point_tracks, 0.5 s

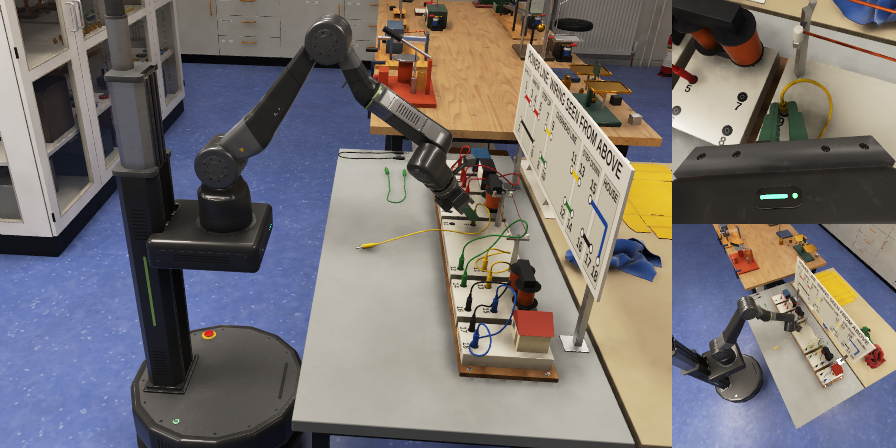R 357 -23 1666, 62 55 56, 34 46 -82, 10. Base. Camera 854, 2 -87 -49
0: (446.9, 187.7, 1.598)
1: (467.6, 211.7, 1.678)
2: (473.5, 216.8, 1.653)
base: (0.000, 0.000, 0.000)

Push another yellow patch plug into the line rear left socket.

0: (446.3, 192.5, 1.605)
1: (467.6, 217.2, 1.681)
2: (471.5, 220.7, 1.664)
